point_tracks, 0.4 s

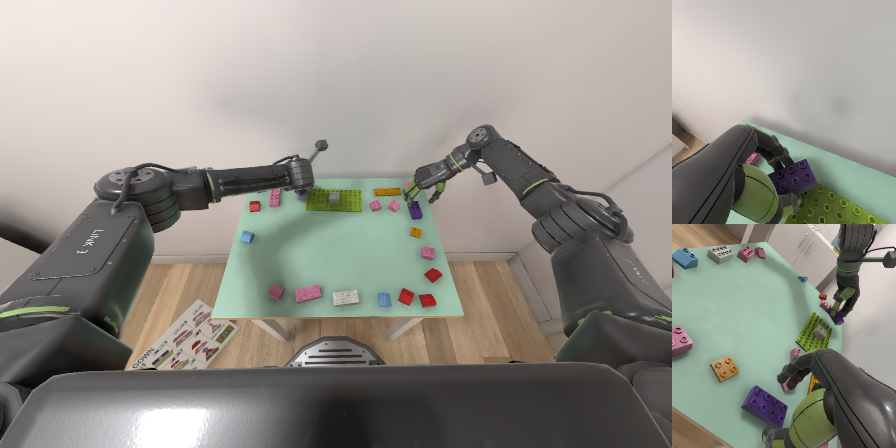R 268 -74 707, 0 57 82, -100 6 -4, 54, tips 15 12 124, 24 81 125, 6 81 125, -10 40 66, -22 39 60. L -111 -130 752, 24 28 93, 77 52 -36, 26, tips 15 -25 124, 24 -67 125, 7 -67 125, -10 -43 56, -22 -42 51. Base. Head -1 55. Camera 1347, 0 -57 -82
0: (433.5, 170.5, 0.609)
1: (431.4, 198.9, 0.708)
2: (408.4, 200.3, 0.706)
3: (0.015, 0.012, 0.124)
4: (0.024, 0.081, 0.125)
5: (0.006, 0.081, 0.125)
6: (-0.010, 0.040, 0.066)
7: (-0.022, 0.039, 0.060)
10: (285.8, 165.9, 0.641)
11: (306.8, 187.6, 0.743)
12: (296.9, 181.2, 0.760)
13: (0.015, -0.025, 0.124)
14: (0.024, -0.067, 0.125)
15: (0.007, -0.067, 0.125)
16: (-0.010, -0.043, 0.056)
17: (-0.022, -0.042, 0.051)
base: (0.000, 0.000, 0.000)
head: (-0.016, 0.960)

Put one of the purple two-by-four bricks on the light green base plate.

0: (433.5, 170.5, 0.609)
1: (431.4, 198.9, 0.709)
2: (408.5, 200.3, 0.706)
4: (0.024, 0.080, 0.125)
6: (-0.010, 0.040, 0.067)
7: (-0.021, 0.039, 0.060)
10: (290.6, 163.3, 0.647)
11: (311.3, 189.9, 0.737)
12: (309.3, 183.2, 0.754)
13: (0.017, -0.050, 0.117)
14: (0.022, -0.054, 0.122)
15: (0.006, -0.055, 0.121)
17: (-0.021, -0.042, 0.051)
head: (-0.019, 0.958)
